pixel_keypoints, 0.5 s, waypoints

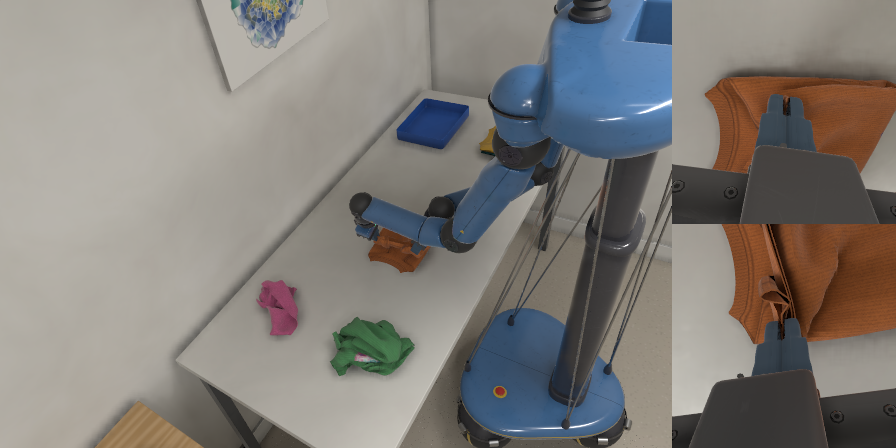R 260 80 1650, -19 54 82, 55 -63 55, 4. L 129 40 1726, 23 43 87, 46 -84 29, 4. Base. Camera 2086, -16 -72 -68

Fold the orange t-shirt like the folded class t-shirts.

R590522507577552509579548505 L529509507537528506535532508 B500500500
